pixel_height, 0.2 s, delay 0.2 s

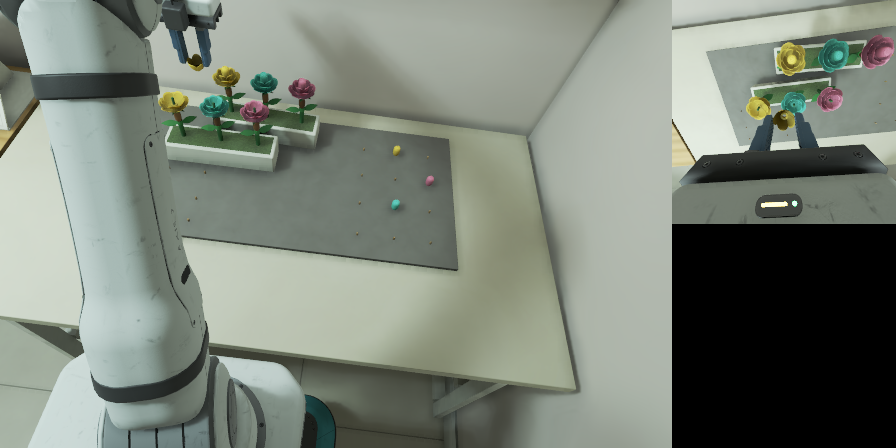R -212 485 650, 0 100 0, 99 0 -12, 31. Base. Camera 738, 7 84 54, 100 -8 0

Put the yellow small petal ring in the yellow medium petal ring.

R165078206500497501498 B500500500
